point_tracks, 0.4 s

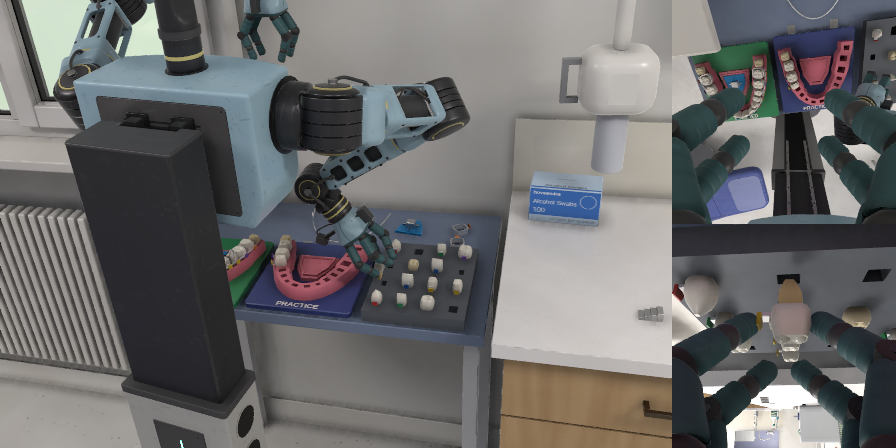R 98 78 1494, 65 73 22, 30 -51 81, 30, tips 18 -23 131, 19 23 131, -19 13 130, -19 -13 130. L -135 -358 1495, 8 86 50, 92 14 -38, 50, tips 19 33 131, 19 -33 131, -19 -33 131, -19 33 131. Base. Camera 913, -8 -86 -50
0: (345.0, 218.6, 1.468)
1: (379.2, 267.4, 1.474)
2: (385.2, 254.1, 1.515)
3: (0.018, -0.023, 0.131)
4: (0.019, 0.023, 0.131)
5: (-0.019, 0.013, 0.130)
6: (-0.019, -0.013, 0.130)
10: (262.9, -7.6, 1.435)
11: (285.1, 52.1, 1.482)
12: (255.7, 50.5, 1.508)
13: (0.019, 0.033, 0.131)
14: (0.019, -0.033, 0.131)
15: (-0.019, -0.033, 0.131)
16: (-0.019, 0.033, 0.131)
base: (0.000, 0.000, 0.000)

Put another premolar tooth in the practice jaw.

0: (302.6, 197.2, 1.507)
1: (324.8, 250.3, 1.497)
2: (336.3, 243.7, 1.515)
3: (0.018, -0.008, 0.126)
4: (0.019, 0.000, 0.123)
5: (-0.019, -0.005, 0.122)
6: (-0.019, 0.006, 0.122)
10: (262.9, -7.6, 1.434)
11: (285.2, 52.1, 1.481)
12: (255.6, 50.5, 1.508)
